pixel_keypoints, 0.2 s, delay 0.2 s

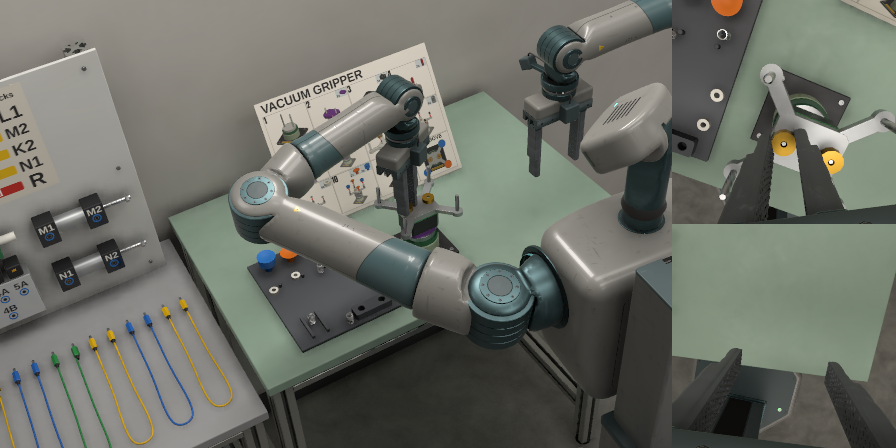R 438 -127 1828, 11 74 67, 89 -37 27, 84. L 144 -39 1843, 11 74 66, 53 -61 59, 22. Base. Camera 1355, -11 -74 -67

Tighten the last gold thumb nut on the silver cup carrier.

R719332500694418500736391500 L565399500574466494564470507 B500500500
